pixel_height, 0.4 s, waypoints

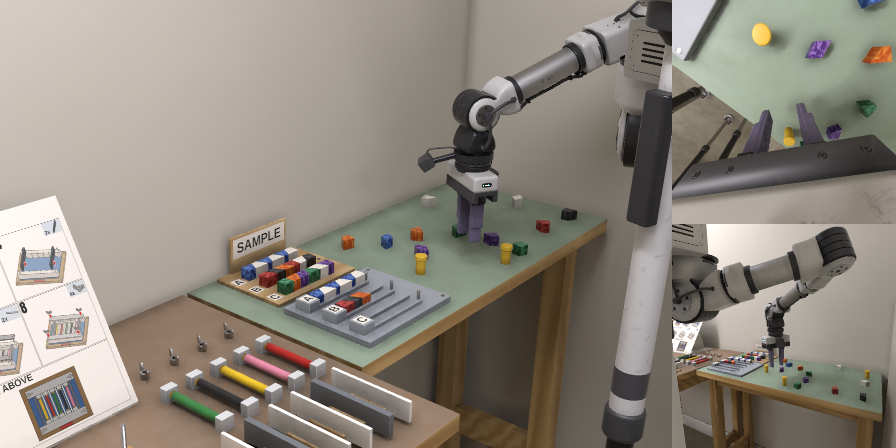R 248 631 1599, 1 100 1, -32 -1 95, 35. Base. Camera 701, 0 36 93, 100 -1 0

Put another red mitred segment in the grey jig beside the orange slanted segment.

R518210069500535501500 B500500500
